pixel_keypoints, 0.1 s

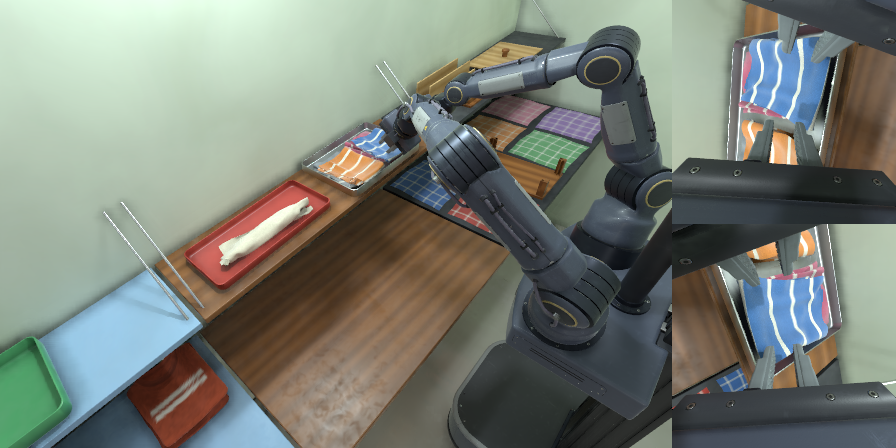R 224 -281 1153, -45 30 84, -48 -88 6, 22. L 151 -235 1112, -25 16 95, 64 77 4, 25. Base. Camera 1013, -10 -72 -69

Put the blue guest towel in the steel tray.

R599321486577367486569346487 L568349484557386485546365486 B500500500
